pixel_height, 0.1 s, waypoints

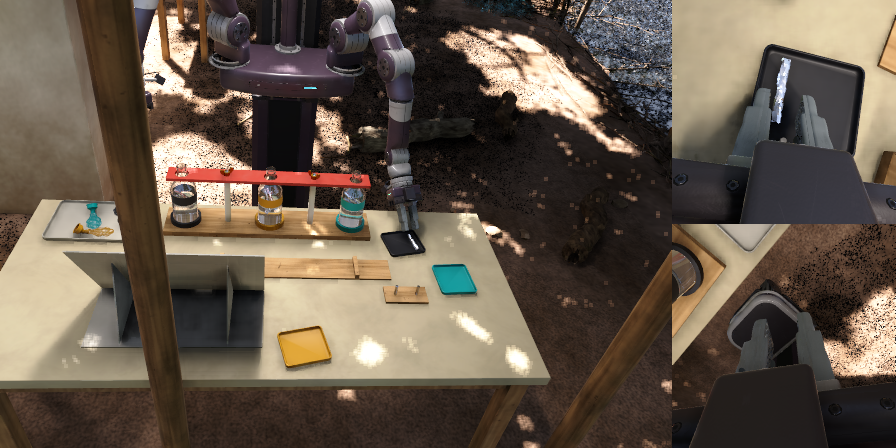R -498 827 1411, 0 100 0, -86 0 52, 24. L 332 1022 1301, 25 71 -66, -94 0 -35, 25. Base. Camera 1071, 6 62 78, 100 -10 0

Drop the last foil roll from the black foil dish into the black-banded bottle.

R138128243500500500501 L409233026500499500500 B499500500
